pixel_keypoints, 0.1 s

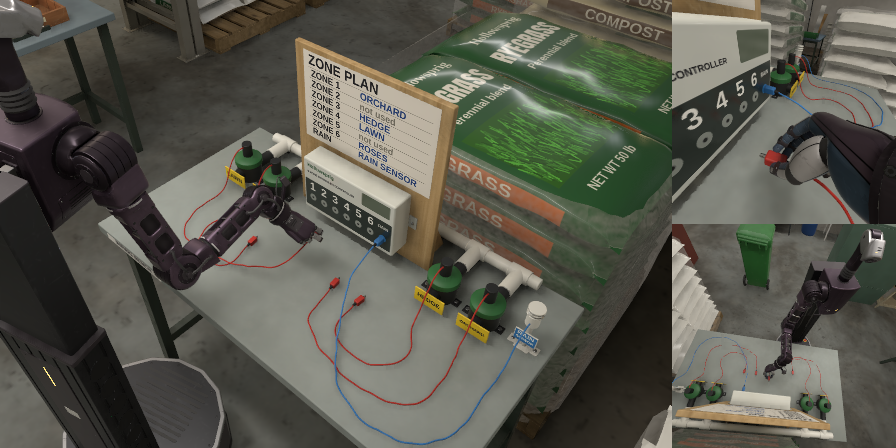R -59 24 1584, 31 29 91, 76 49 -42, 11, tips 13 28 105, 21 51 106, 5 52 105, -8 34 48, -18 34 43. Base. Camera 1232, 0 -72 -70

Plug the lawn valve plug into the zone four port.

R475480500489498498494504501t503522491i497488495m499490496r500501499l500501499 B500500500
